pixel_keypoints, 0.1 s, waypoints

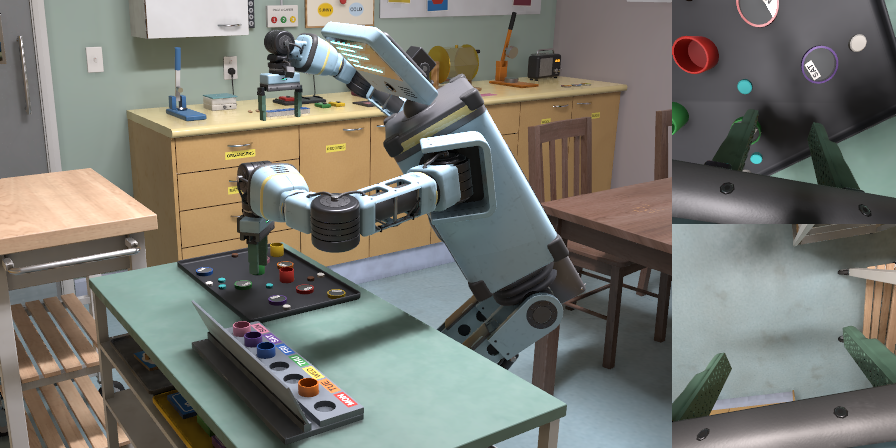R -164 -323 2298, -1 96 29, -80 17 -57, 110. L -180 94 1808, -1 96 29, -23 28 -93, 50. Base. Camera 702, 0 -96 -29

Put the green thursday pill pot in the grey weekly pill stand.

R443275500 L420474542416552543426537541 B500500500
